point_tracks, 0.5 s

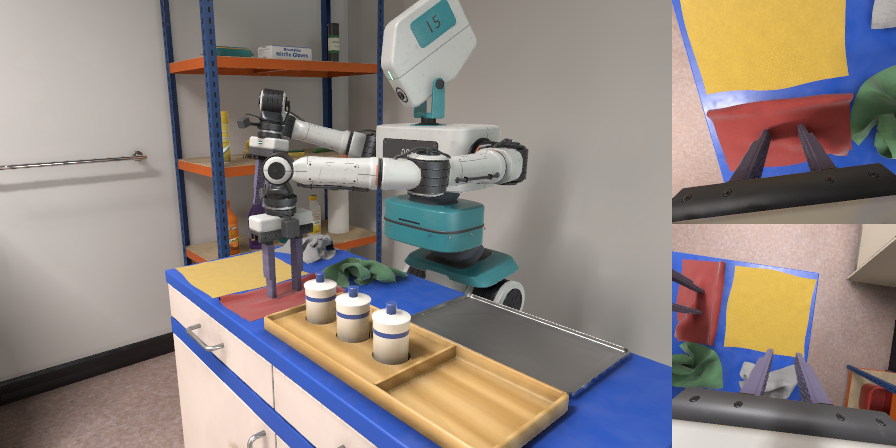R -193 -59 1286, -12 98 13, -60 -18 78, 40. L -111 138 1053, 2 97 24, 79 -16 59, 52. Base. Camera 404, -1 -97 -24
0: (266.4, 154.9, 1.270)
1: (267.4, 202.3, 1.263)
2: (256.3, 199.0, 1.309)
10: (281.0, 233.4, 1.024)
11: (297.3, 283.2, 1.074)
12: (268.9, 291.2, 1.032)
base: (0.000, 0.000, 0.000)

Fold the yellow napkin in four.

10: (281.2, 237.5, 1.026)
11: (297.4, 287.0, 1.076)
12: (269.1, 295.1, 1.034)
